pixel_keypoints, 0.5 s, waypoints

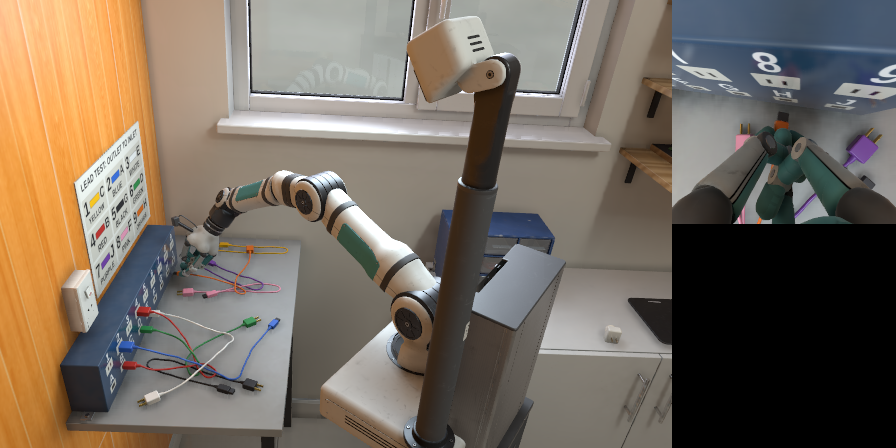R -451 133 1582, -60 78 19, 53 20 83, 11, tips 0 24 108, -23 9 82, 4 8 141, 4 -7 129, -15 -9 147. Base. Camera 944, 5 -88 -48

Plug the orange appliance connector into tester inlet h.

R368522488341566496351566501t500504492i503498512m487485483r505496493l517513488 B500500500
